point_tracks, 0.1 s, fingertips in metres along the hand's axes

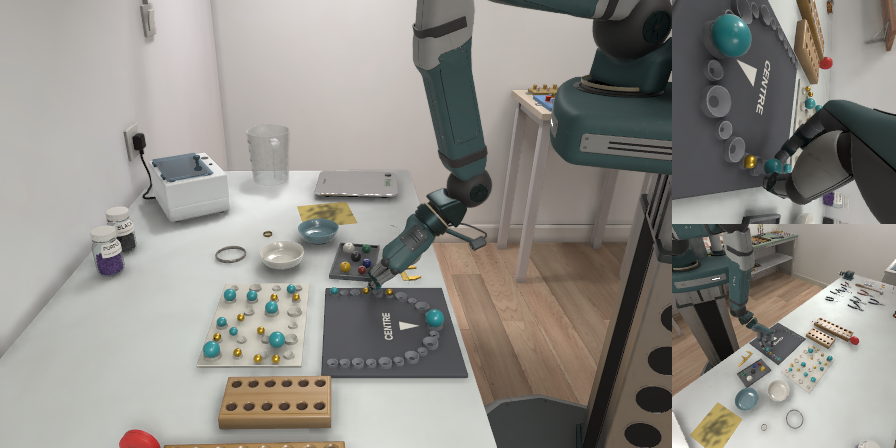R 77 104 988, -45 57 69, -62 36 -70, 6, tips 15 32 124, 16 63 125, 7 44 65. Camera 570, -1 -90 -44
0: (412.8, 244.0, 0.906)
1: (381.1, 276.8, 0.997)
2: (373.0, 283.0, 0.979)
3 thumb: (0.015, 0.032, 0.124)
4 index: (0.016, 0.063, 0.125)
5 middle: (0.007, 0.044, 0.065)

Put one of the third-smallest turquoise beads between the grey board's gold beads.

0: (413.7, 248.8, 0.910)
1: (381.2, 281.8, 0.999)
2: (375.1, 286.5, 0.985)
3 thumb: (0.015, 0.038, 0.123)
4 index: (0.016, 0.057, 0.124)
